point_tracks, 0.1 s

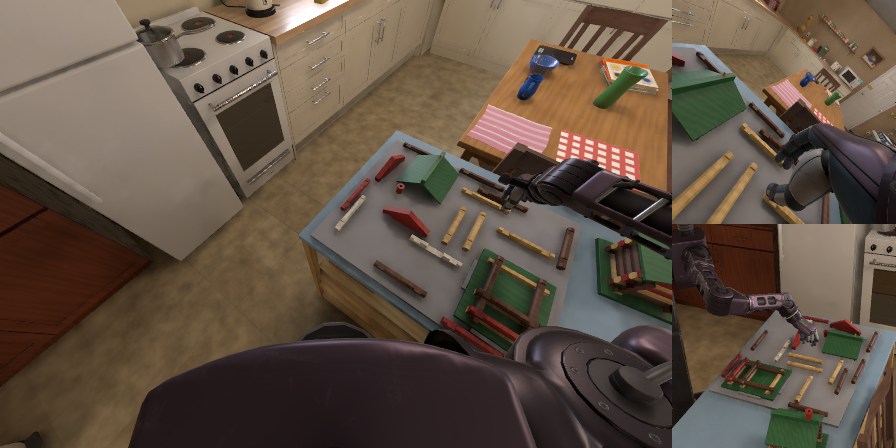R 437 -56 573, 0 50 86, 56 -71 42, 25, tips 12 21 104, 20 58 106, 6 58 105, -8 34 56, -18 33 50. Base. Head -2 60. Camera 1442, 0 -50 -86
0: (543.4, 167.4, 0.469)
1: (503.6, 207.1, 0.564)
2: (508.0, 195.3, 0.582)
3: (0.012, 0.021, 0.104)
4: (0.020, 0.058, 0.106)
5: (0.006, 0.058, 0.105)
6: (-0.008, 0.034, 0.056)
7: (-0.018, 0.033, 0.050)
base: (0.000, 0.000, 0.000)
head: (-0.043, 1.042)

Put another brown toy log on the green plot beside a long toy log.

0: (535.7, 174.7, 0.488)
1: (498.4, 212.1, 0.582)
2: (502.8, 200.4, 0.600)
4: (0.020, 0.057, 0.106)
6: (-0.009, 0.034, 0.055)
7: (-0.018, 0.032, 0.049)
